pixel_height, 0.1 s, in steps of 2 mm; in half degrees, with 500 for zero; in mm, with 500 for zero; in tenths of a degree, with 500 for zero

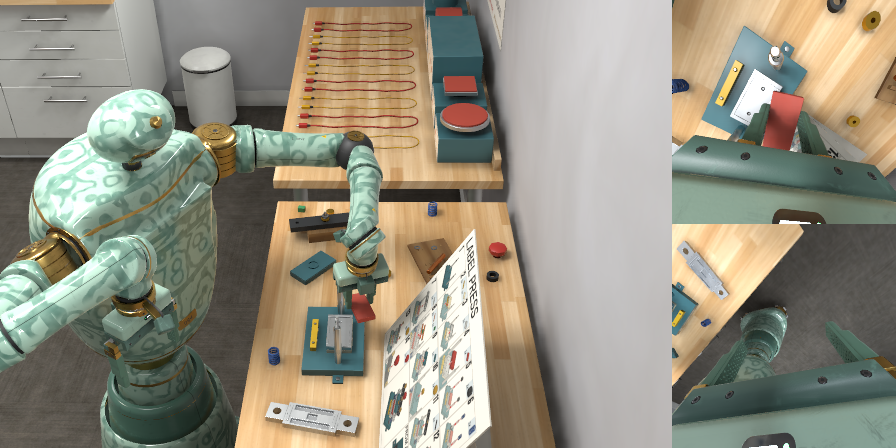R -344 1004 954, 0 100 0, -55 0 -84, 110. L 16 1233 1329, -5 98 18, 96 -1 29, 39. Base. Camera 2147, -2 61 79, 100 3 0

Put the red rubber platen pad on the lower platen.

R148355571 L343309445499528499490 B500500500
